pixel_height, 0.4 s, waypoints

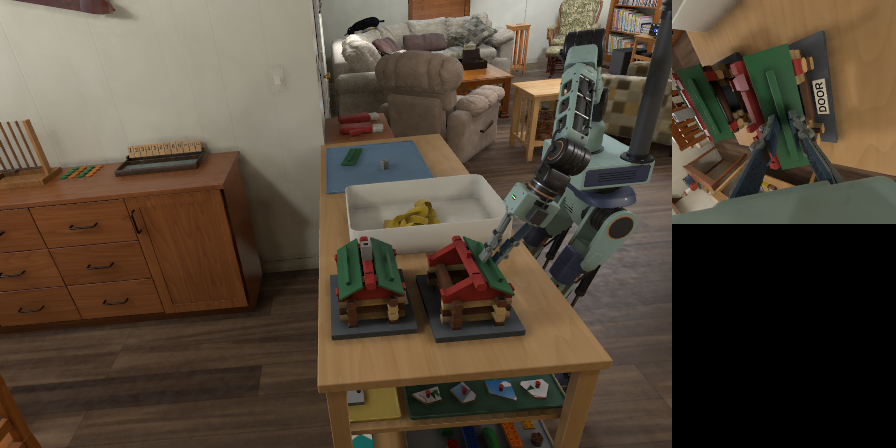R 325 618 887, -51 86 -2, 86 51 3, 21. Base. Camera 764, -4 49 87, 100 9 0

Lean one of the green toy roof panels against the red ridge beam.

R494241174500500498501 B500501500
